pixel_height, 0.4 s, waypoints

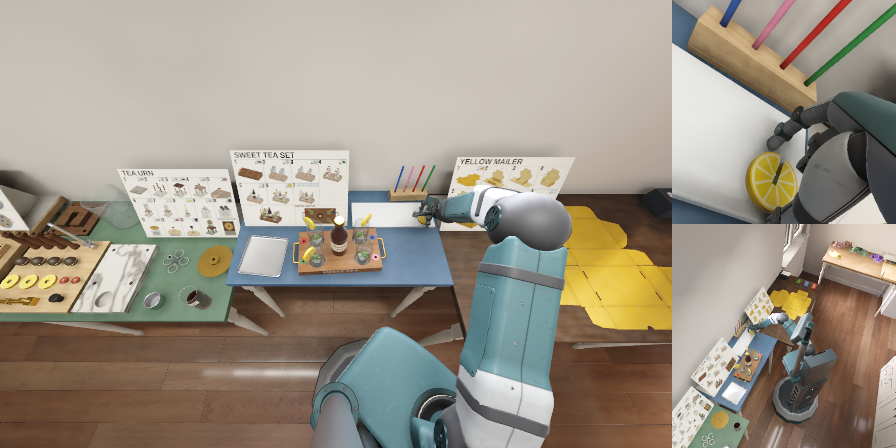R 363 765 520, 0 100 1, 26 -1 96, 32, tips -2 13 125, 30 76 125, 6 45 78. Base. Head 44 57. Camera 792, 0 84 54, 100 0 0

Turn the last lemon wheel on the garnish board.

R423216027500500500507t519496500i482504500m500500500 B500500500
